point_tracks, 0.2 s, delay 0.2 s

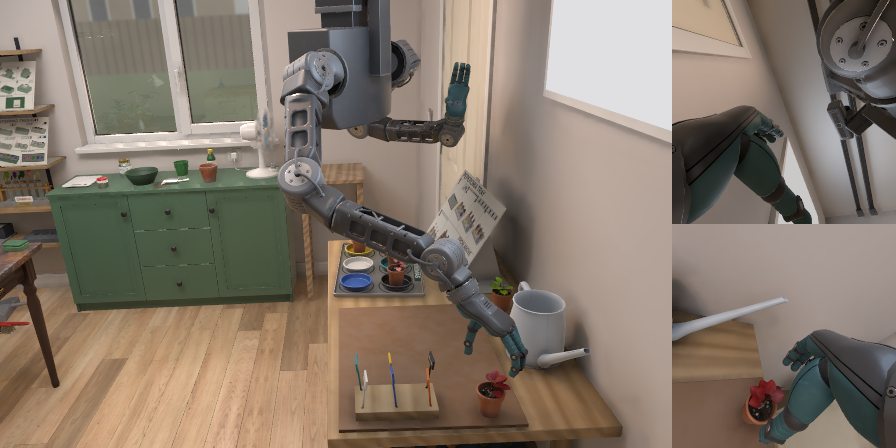R 311 264 1078, 5 93 35, 80 17 -57, 85, tips 15 -3 124, 21 97 125, 4 97 126, -13 97 122. L 360 -424 1652, -20 -7 -98, -22 98 -2, 96, tips 15 12 123, 21 -106 124, 4 -106 125, -13 -107 122. Base. Camera 1688, -4 -93 -36
0: (494.7, 302.6, 1.036)
1: (466.7, 347.8, 1.109)
2: (517.9, 364.4, 1.048)
3: (0.015, -0.003, 0.124)
4: (0.021, 0.097, 0.125)
5: (0.004, 0.097, 0.126)
6: (-0.013, 0.097, 0.122)
10: (453.1, 95.2, 1.769)
11: (449.4, 101.9, 1.650)
12: (457.6, 64.9, 1.653)
13: (0.015, 0.012, 0.123)
14: (0.021, -0.106, 0.124)
15: (0.004, -0.106, 0.125)
16: (-0.013, -0.107, 0.122)
base: (0.000, 0.000, 0.000)

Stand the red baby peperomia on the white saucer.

0: (494.4, 328.0, 1.055)
1: (466.8, 370.8, 1.128)
2: (517.1, 388.5, 1.067)
5: (0.004, 0.096, 0.126)
6: (-0.012, 0.096, 0.122)
